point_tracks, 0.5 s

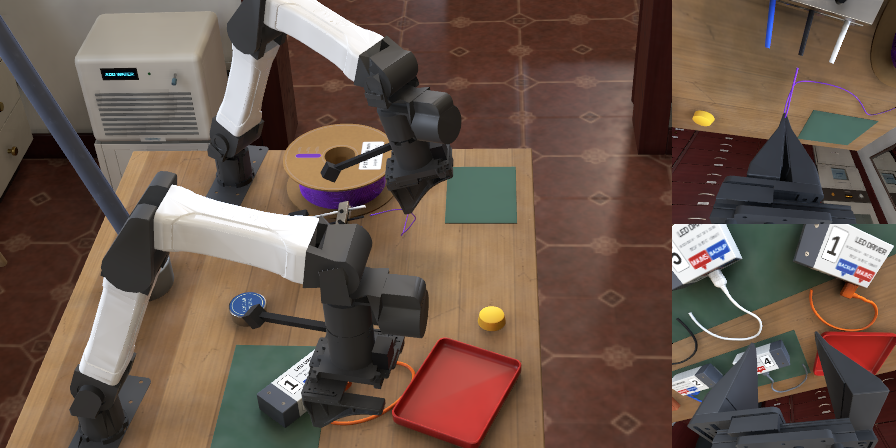R -13 224 1441, 9 77 63, 27 -63 73, 75. L 112 -25 1777, 34 73 59, 9 -65 75, 0. Camera 1185, -9 -78 -62
0: (315.0, 330.5, 1.366)
1: (314.3, 424.8, 1.407)
2: (334.8, 370.0, 1.476)
10: (381.4, 148.7, 1.706)
11: (405.6, 203.0, 1.785)
12: (405.0, 211.1, 1.770)

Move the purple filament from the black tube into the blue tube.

10: (384.3, 147.6, 1.705)
11: (408.4, 202.0, 1.783)
12: (407.8, 210.1, 1.768)
